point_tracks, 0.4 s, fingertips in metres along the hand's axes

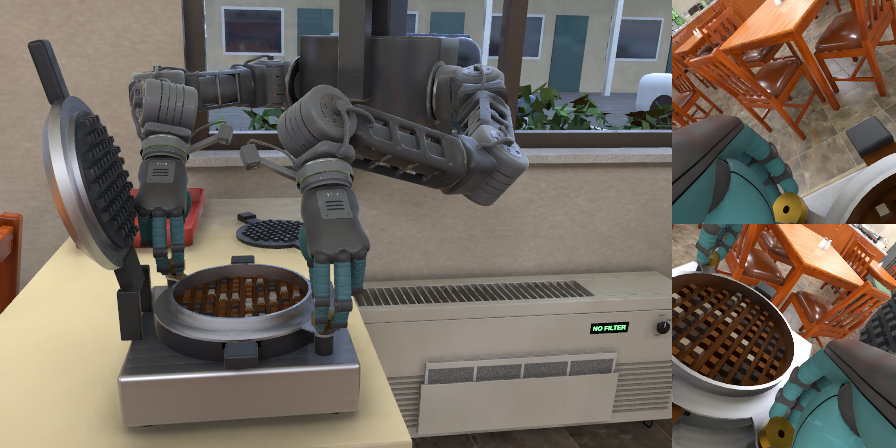R -221 50 822, -3 96 29, 10 29 -95, 21, tips 16 27 124, 24 64 125, 6 63 125, -10 42 57. L -13 99 674, -2 95 30, -27 -29 92, 22, tips 14 -28 124, 24 -65 125, 6 -65 125, -10 -42 57. Base. Camera 1261, 2 -96 -29
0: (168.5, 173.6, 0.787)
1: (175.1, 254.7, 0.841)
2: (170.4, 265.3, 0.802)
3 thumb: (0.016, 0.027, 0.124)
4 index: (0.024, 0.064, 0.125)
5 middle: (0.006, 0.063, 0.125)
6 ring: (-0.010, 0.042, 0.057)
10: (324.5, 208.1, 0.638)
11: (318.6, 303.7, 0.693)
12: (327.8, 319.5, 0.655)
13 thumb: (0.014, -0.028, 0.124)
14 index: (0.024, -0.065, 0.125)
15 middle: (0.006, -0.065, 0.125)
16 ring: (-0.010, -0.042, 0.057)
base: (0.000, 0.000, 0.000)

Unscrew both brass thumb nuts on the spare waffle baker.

0: (168.4, 174.1, 0.787)
1: (170.9, 257.4, 0.832)
2: (176.3, 263.5, 0.811)
3 thumb: (0.016, 0.045, 0.118)
4 index: (0.022, 0.054, 0.122)
5 middle: (0.006, 0.053, 0.121)
6 ring: (-0.010, 0.042, 0.056)
10: (325.1, 209.5, 0.638)
11: (316.8, 308.6, 0.684)
12: (331.9, 317.0, 0.664)
13 thumb: (0.017, -0.051, 0.116)
14 index: (0.022, -0.055, 0.122)
15 middle: (0.006, -0.057, 0.122)
16 ring: (-0.010, -0.042, 0.056)
